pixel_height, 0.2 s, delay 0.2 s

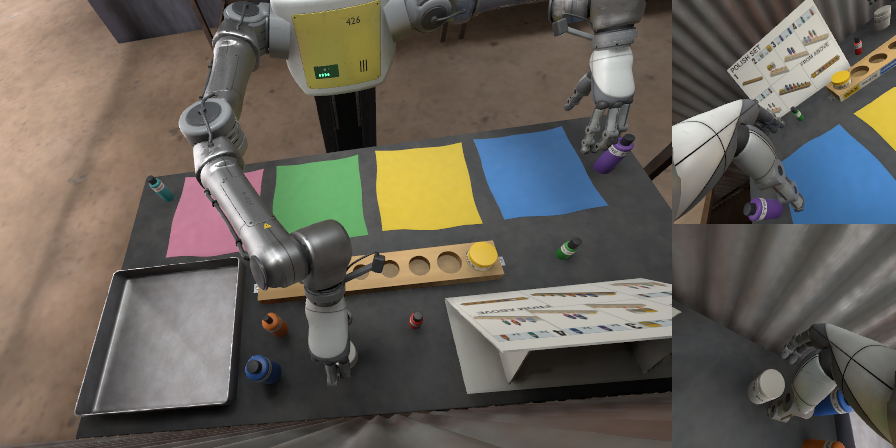R -68 649 103, 0 100 1, -6 1 -100, 72, tips 11 7 134, 26 95 135, 7 95 136, -11 44 71. L 448 563 523, 0 100 0, -7 0 100, 104, tips 9 10 133, 25 -112 135, 7 -113 135, -11 -113 131. Base. Camera 759, -11 86 49, 99 12 0

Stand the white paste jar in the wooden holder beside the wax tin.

R342350066499501500491t500504500i500497500m500498500r500500499 L577125196500500500500t500500500 B500500500
